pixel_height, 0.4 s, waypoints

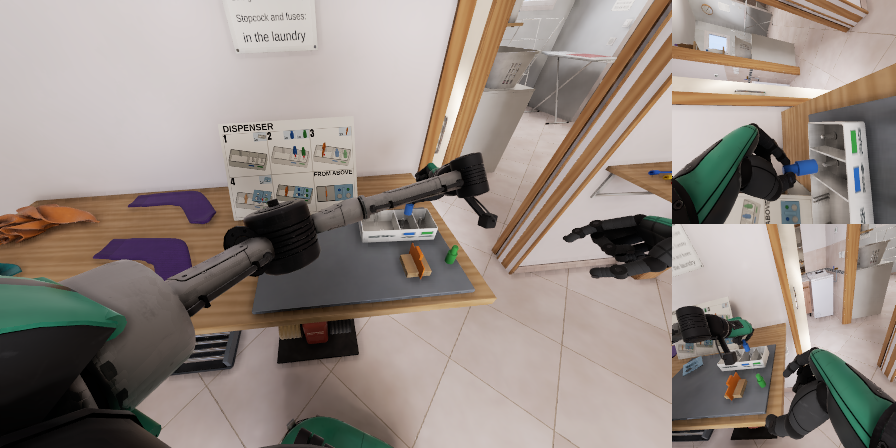R 414 302 247, -75 64 15, 18 -1 98, 39, tips 15 9 124, 15 84 125, 6 43 74, -10 40 66, -21 39 59. L 200 362 499, -51 75 41, -63 0 -77, 3, tips 15 -34 124, 16 -58 126, 7 -45 64, -10 -43 57, -22 -42 52. Base. Head 21 38. Camera 488, -2 67 74, 100 3 0

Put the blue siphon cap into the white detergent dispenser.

R586252186500500500499t500500500i500501500m500500500r500500500l500500500 L412200115502501502498t501492498i501508498m500500500r500500499l501500499 B500500500
